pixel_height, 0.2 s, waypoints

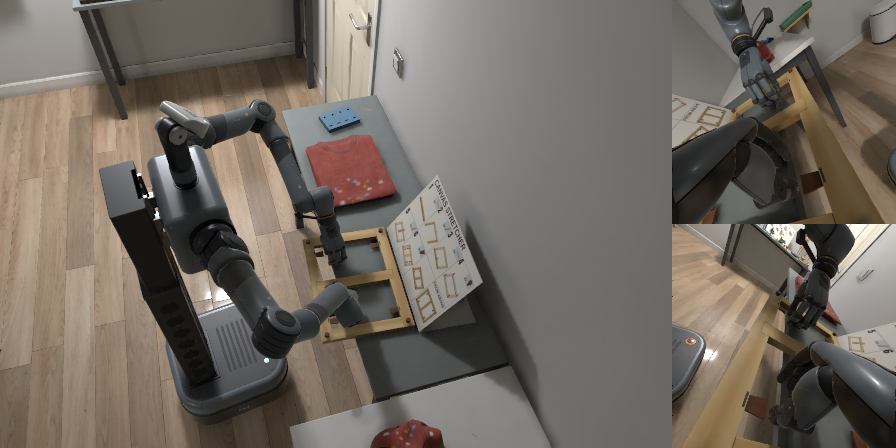R 46 1560 834, 1 100 0, 4 0 100, 31, tips 16 23 123, 26 71 124, 6 70 124, -15 71 121. L 3 1557 1047, 0 100 0, -42 0 91, 26, tips 17 -25 123, 25 -68 125, 6 -68 125, -15 -68 121. Base. Camera 1575, 1 79 61, 100 -2 0

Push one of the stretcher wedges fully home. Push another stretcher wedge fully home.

R346305065500502500530t500486500i501515500m500515500r499515500 L330246063500499500529t500515500i501485500m500486500r499485500 B500500500
